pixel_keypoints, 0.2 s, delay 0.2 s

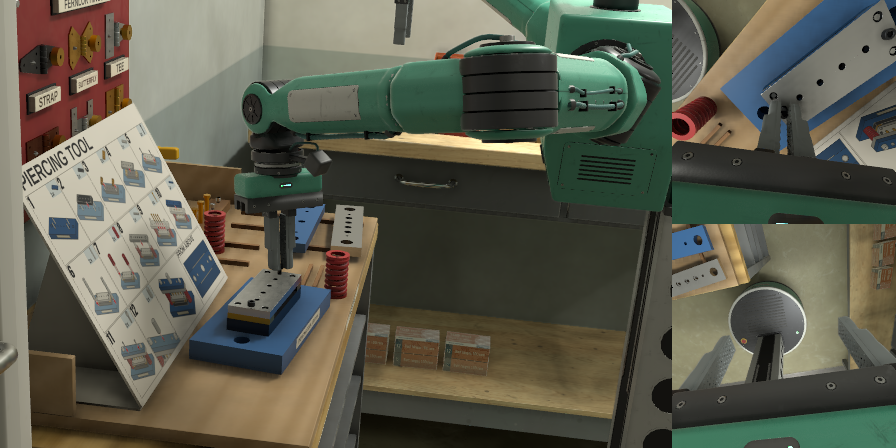R 125 -357 1853, -7 95 30, 16 -29 94, 110. L -76 49 1346, 2 98 20, -88 10 -46, 8. Base. Camera 566, 6 -95 -31

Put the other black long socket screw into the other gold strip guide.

R571129500 L442426501437556502450553499 B500500500
